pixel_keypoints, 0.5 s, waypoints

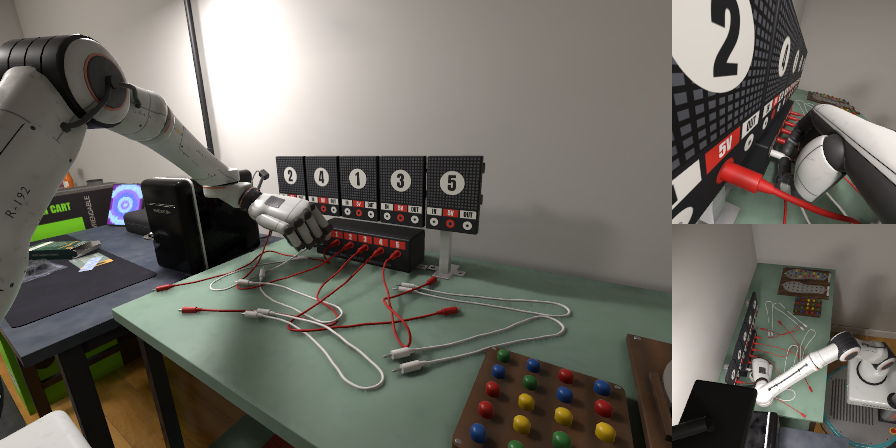R -43 59 832, 50 76 42, 76 -15 -63, 0, tips 23 56 153, 26 79 156, 9 61 97, -14 57 88, -30 57 78. Base. Camera 1097, -6 -96 -28

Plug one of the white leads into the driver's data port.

R458477505t505525486i505476484m500500494r500501494l499502494 B500500500
